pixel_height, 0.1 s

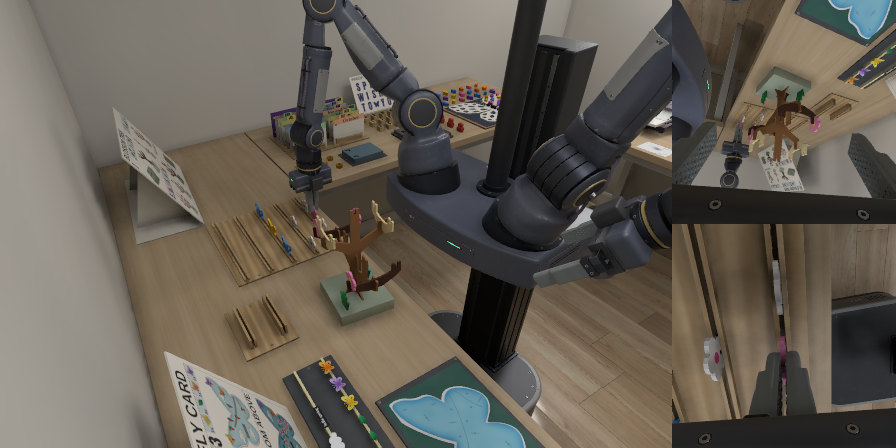R -94 680 1046, 0 100 0, 87 0 50, 4. L 309 417 486, -52 73 44, -64 0 -77, 110. Base. Camera 731, -2 58 81, 100 4 0

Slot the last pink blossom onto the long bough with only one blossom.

R312196087500501500497 L558255314 B500500500
